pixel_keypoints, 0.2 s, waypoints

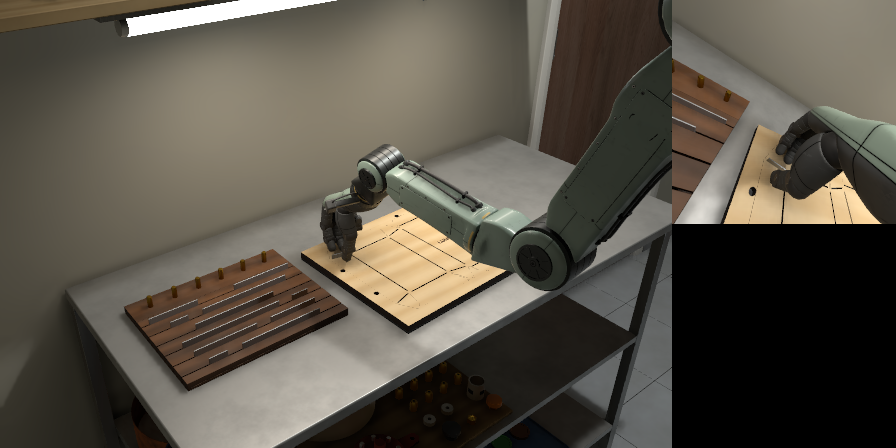R 11 50 1424, 1 87 50, -44 -45 78, 23, tips 20 34 148, 30 79 149, 8 73 150, -14 48 77. Camera 798, -1 -86 -50

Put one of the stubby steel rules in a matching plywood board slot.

R503448493507531495500519492t500504500i500498500m500500500r500501503
